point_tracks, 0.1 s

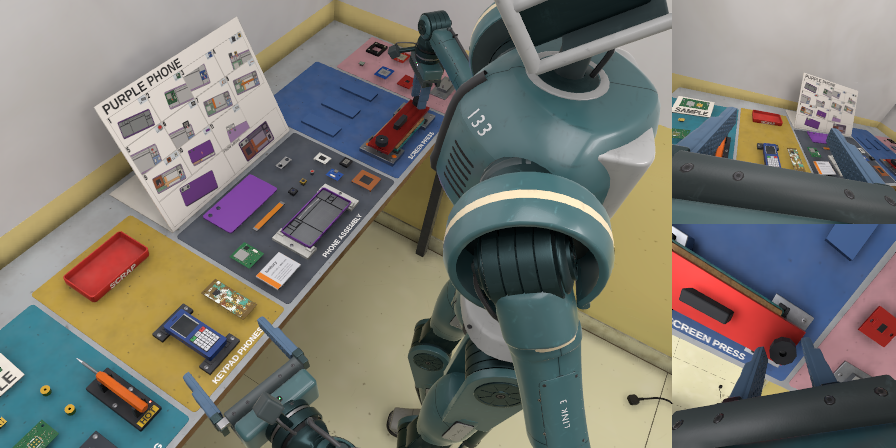R 215 -326 1550, -7 66 75, -21 -75 63, 43. L -142 174 802, -66 -54 52, 75 -54 38, 110. Base. Camera 993, 6 -66 -75
0: (426.5, 57.1, 1.460)
1: (421.6, 104.7, 1.530)
2: (414.4, 89.8, 1.570)
10: (284.2, 416.9, 0.740)
11: (267.4, 323.6, 0.827)
12: (188.2, 384.4, 0.777)
base: (0.000, 0.000, 0.000)

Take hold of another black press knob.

0: (426.8, 56.8, 1.461)
1: (426.8, 103.2, 1.536)
2: (409.3, 91.2, 1.565)
